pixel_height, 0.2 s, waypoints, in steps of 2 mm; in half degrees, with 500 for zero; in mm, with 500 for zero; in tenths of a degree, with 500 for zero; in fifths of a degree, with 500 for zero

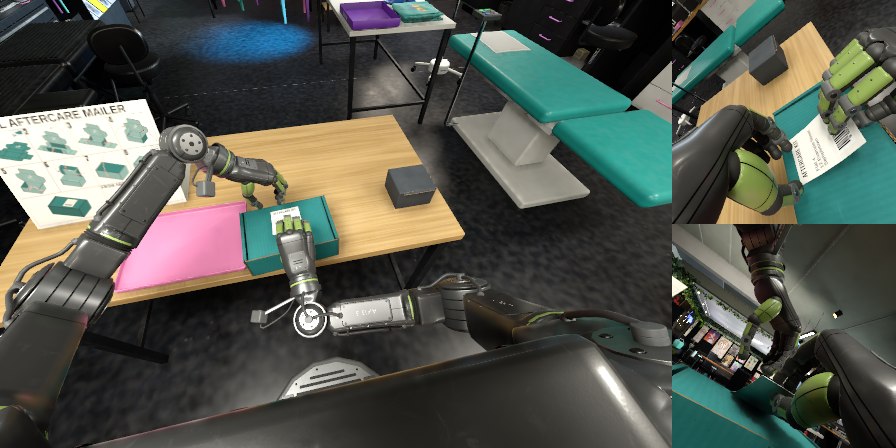R -122 504 346, -25 40 88, -11 -92 39, 8, tips 15 36 124, 21 59 125, 4 60 125, -12 57 121, -27 59 110. L -167 482 412, 3 100 2, -93 4 -36, 33, tips 15 -23 124, 21 -71 125, 4 -71 125, -13 -72 122, -27 -74 109. Base. Head -11 54. Camera 1430, 0 81 58, 100 0 0

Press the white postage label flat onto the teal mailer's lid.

R284228463500500500515t500489501i500505500m500504500r500508500l500507500 L278201471500500500501t500500500i500500500m500500500l500500500 B500500500
